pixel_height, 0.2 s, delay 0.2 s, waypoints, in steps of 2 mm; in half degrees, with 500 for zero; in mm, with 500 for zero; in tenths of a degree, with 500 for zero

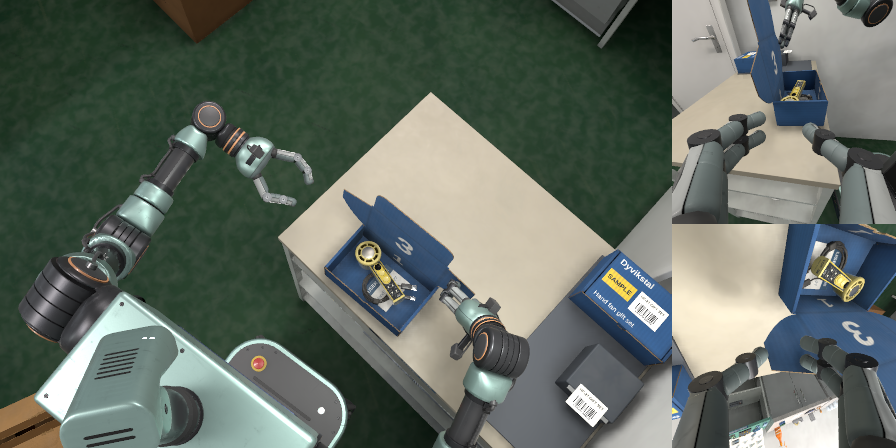R 254 1242 215, -5 85 53, -84 -32 43, 35, tips 0 -26 145, 12 25 146, -12 25 147. L -80 1276 454, 79 31 -53, -59 14 -80, 40, tips 0 29 145, 12 -28 147, -12 -28 146. Base. Camera 2234, 0 96 28, 100 0 0

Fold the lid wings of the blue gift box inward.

R464297496t500501500i500500500m500500500 L298188479500500500501t500500500i500500500m500500500 B503496498
